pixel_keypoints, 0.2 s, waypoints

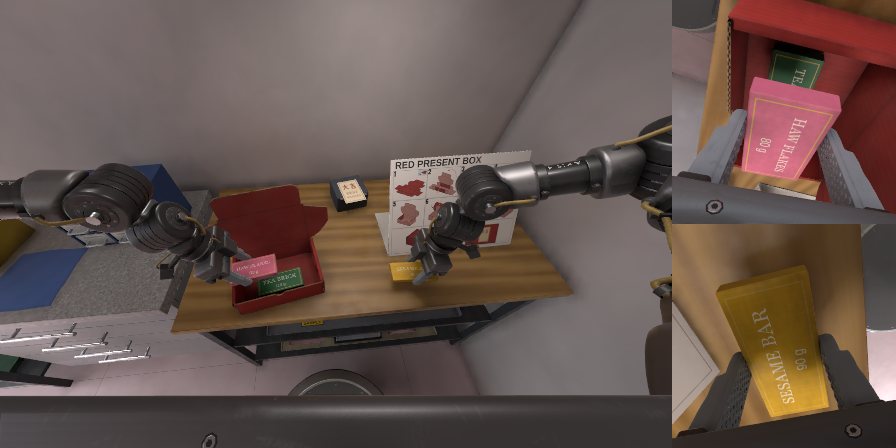R 219 129 625, -17 64 75, 4 77 -64, 55. L -223 112 551, 39 50 77, -27 -74 62, 57. Base. Head 0 50. Camera 627, 0 -64 -77

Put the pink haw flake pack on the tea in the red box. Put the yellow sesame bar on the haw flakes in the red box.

R599531499574552495581584504 L392545580426555561428589574 B500500500
